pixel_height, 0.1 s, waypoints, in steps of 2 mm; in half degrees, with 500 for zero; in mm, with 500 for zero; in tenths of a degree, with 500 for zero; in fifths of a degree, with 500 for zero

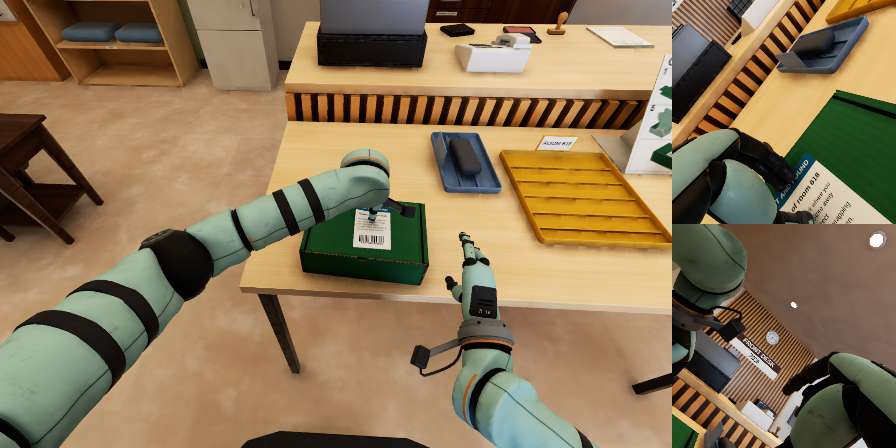R 191 411 270, 5 52 85, 16 -85 51, 45, tips 13 0 105, 13 78 106, 5 36 62. L 80 485 444, 1 100 2, -27 2 -96, 29, tips 12 -19 104, 18 -60 105, 4 -60 105. Base. Head 3 43. Camera 1361, -1 76 64, 100 1 0

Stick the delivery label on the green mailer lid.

R456258474500500500501t500499500i500500500m500500500 L373209440498501501507t500500500i500492501m500496502 B500501500 E497500
